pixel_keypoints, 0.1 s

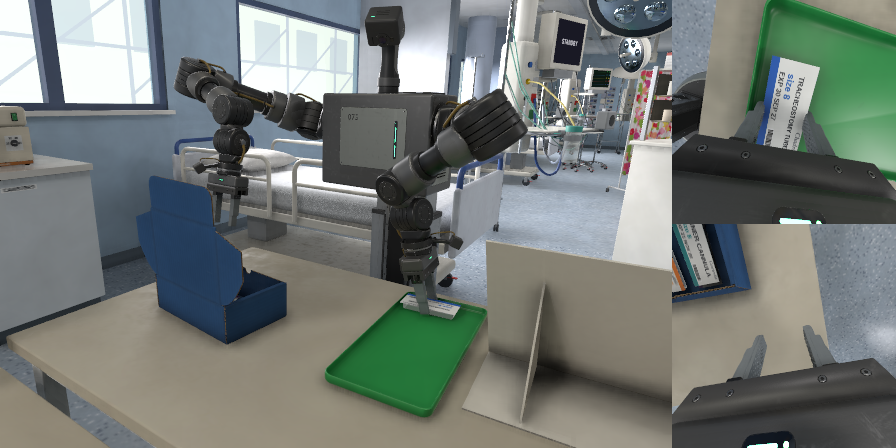R -299 -11 1197, -12 98 13, -82 -17 55, 52. L 210 181 1014, 21 97 14, -48 22 -85, 51. Base. Camera 459, 2 -96 -27

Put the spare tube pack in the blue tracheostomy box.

R392426500 L581535497587618502595603493 B500500500
